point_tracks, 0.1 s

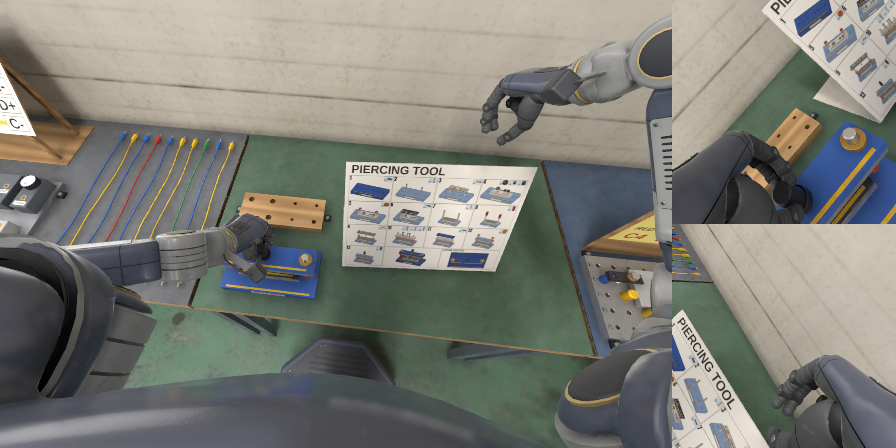R 284 -163 505, 0 47 88, -37 -82 44, 17, tips 15 31 125, 23 63 125, 6 63 125, -10 40 66, -21 39 60. L -171 58 657, 0 47 88, -39 81 -44, 17, tips 16 -29 124, 24 -61 125, 6 -61 126, -10 -40 60, -20 -39 54. Base. Head 8 62. Camera 764, 0 -47 -88
0: (539.7, 65.0, 0.399)
1: (503.2, 137.7, 0.496)
2: (490.1, 123.4, 0.513)
3: (0.015, 0.031, 0.125)
4: (0.023, 0.063, 0.125)
5: (0.006, 0.063, 0.125)
6: (-0.010, 0.040, 0.066)
7: (-0.021, 0.039, 0.060)
10: (246.2, 223.4, 0.552)
11: (256.2, 255.2, 0.649)
12: (264.4, 241.3, 0.666)
13: (0.016, -0.029, 0.124)
14: (0.024, -0.061, 0.125)
15: (0.006, -0.061, 0.126)
16: (-0.010, -0.040, 0.060)
17: (-0.020, -0.039, 0.054)
base: (0.000, 0.000, 0.000)
head: (0.139, 1.081)

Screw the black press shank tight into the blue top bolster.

0: (539.6, 65.0, 0.399)
1: (503.2, 137.7, 0.496)
2: (490.1, 123.4, 0.512)
4: (0.024, 0.062, 0.126)
10: (245.8, 223.2, 0.551)
11: (257.7, 252.3, 0.652)
12: (262.7, 243.7, 0.662)
13: (0.016, -0.033, 0.123)
14: (0.023, -0.059, 0.124)
15: (0.006, -0.058, 0.124)
16: (-0.010, -0.040, 0.059)
17: (-0.020, -0.039, 0.053)
